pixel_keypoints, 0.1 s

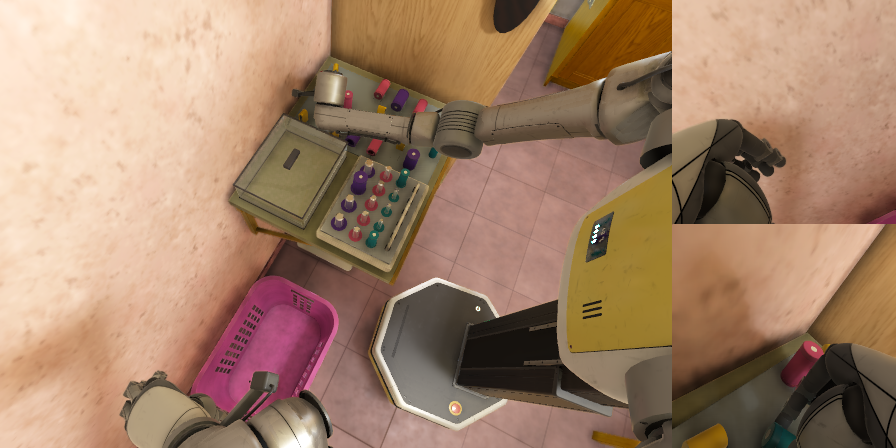R -44 -365 1132, -13 36 92, 10 -92 37, 9, tips 15 31 134, 17 65 135, 7 47 76, -10 44 67. L -198 246 509, -3 37 93, 94 34 -11, 104, tips 9 10 133, 25 -112 135, 6 -113 135, -11 -113 131. Base. Camera 950, 3 -37 -93

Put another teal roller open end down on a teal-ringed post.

R493276482486324482486317480t501513497i502489496m500500498r500500497 L322773500398786500320735500 B500500500
